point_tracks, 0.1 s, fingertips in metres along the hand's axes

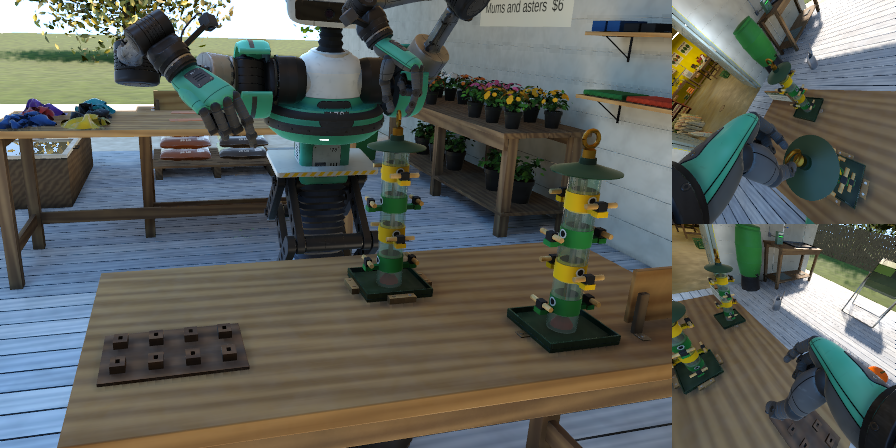R -171 -151 1039, 29 78 56, 69 24 -68, 45, tips 15 6 125, 15 88 126, 7 43 74, -10 40 66, -21 39 59. L 131 -240 1225, -3 95 30, -92 -15 37, 12, tips 15 -28 125, 15 -65 125, 6 -44 74, -10 -40 66, -21 -39 59. Base. Camera 546, 3 -95 -31
0: (208.6, 72.5, 0.972)
1: (225.8, 133.5, 1.061)
2: (247.6, 138.6, 1.017)
3 thumb: (0.015, 0.006, 0.125)
4 index: (0.015, 0.088, 0.126)
5 middle: (0.007, 0.043, 0.074)
6 ring: (-0.010, 0.040, 0.066)
7 little: (-0.021, 0.039, 0.059)
10: (403.0, 44.4, 1.188)
11: (391.8, 105.0, 1.230)
12: (406.6, 106.2, 1.219)
13 thumb: (0.015, -0.028, 0.125)
14 index: (0.015, -0.065, 0.125)
15 middle: (0.006, -0.044, 0.074)
16 ring: (-0.010, -0.040, 0.066)
17 little: (-0.021, -0.039, 0.059)
base: (0.000, 0.000, 0.000)

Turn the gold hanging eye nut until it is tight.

0: (208.5, 72.5, 0.972)
1: (225.8, 133.5, 1.061)
2: (247.6, 138.6, 1.017)
6 ring: (-0.010, 0.041, 0.066)
7 little: (-0.021, 0.039, 0.058)
10: (402.7, 50.4, 1.192)
11: (391.5, 110.6, 1.235)
12: (406.5, 111.8, 1.223)
13 thumb: (0.015, -0.027, 0.125)
14 index: (0.015, -0.066, 0.125)
